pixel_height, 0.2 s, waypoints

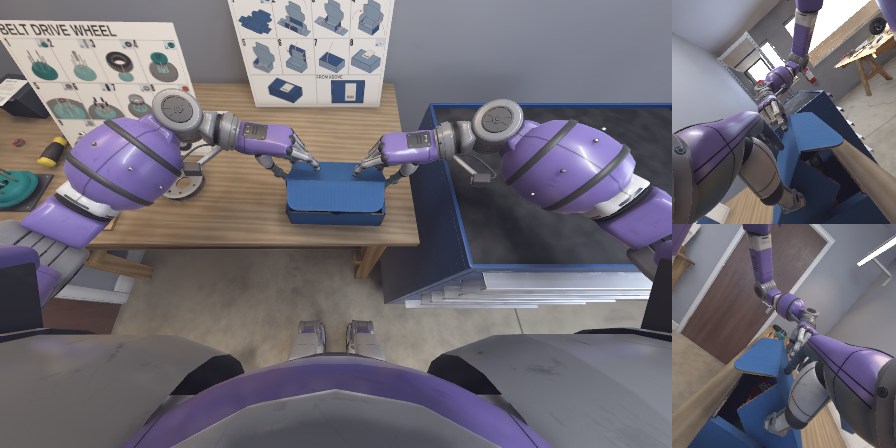R 80 403 292, -45 89 5, -89 -45 -2, 44, tips 15 6 125, 14 86 125, 7 44 73, -10 41 65. L -78 398 306, 45 89 5, -89 45 5, 46, tips 16 -4 125, 15 -86 125, 6 -44 73, -10 -40 64. Base. Head 0 66. Camera 537, 0 91 41, 100 0 0

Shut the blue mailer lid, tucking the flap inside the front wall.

R373177141500508484504t500498500i501505500m500500501r500500501 L298154150501497518506t499503500i500493500m500500501r500500502 B500500500
